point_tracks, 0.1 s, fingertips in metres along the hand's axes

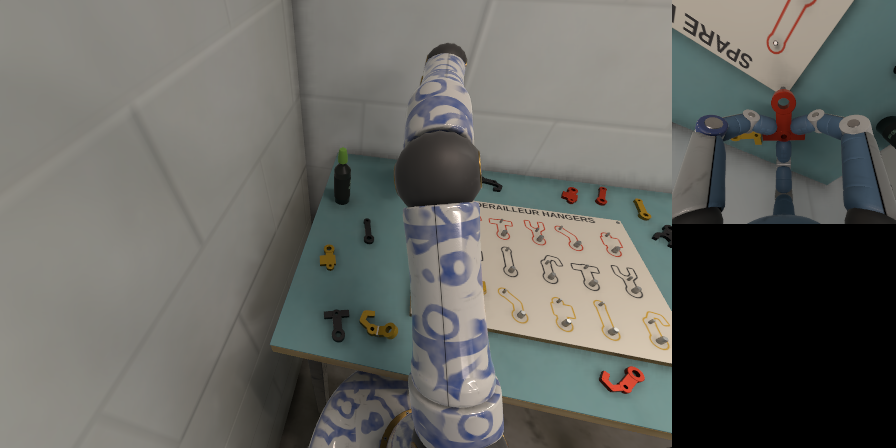R 197 -123 745, -1 66 75, -99 -11 9, 18, tips 0 -17 132, 15 8 132, -16 9 132. Base. Camera 1509, 0 -67 -74
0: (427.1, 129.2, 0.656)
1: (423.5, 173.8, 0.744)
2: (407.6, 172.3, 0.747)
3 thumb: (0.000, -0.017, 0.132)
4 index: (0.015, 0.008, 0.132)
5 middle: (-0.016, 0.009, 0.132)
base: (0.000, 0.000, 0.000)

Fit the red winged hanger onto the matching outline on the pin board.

0: (459.8, 139.4, 0.629)
1: (449.4, 184.9, 0.715)
2: (439.2, 182.7, 0.721)
3 thumb: (0.000, -0.011, 0.128)
4 index: (0.004, 0.003, 0.125)
5 middle: (-0.006, 0.004, 0.126)
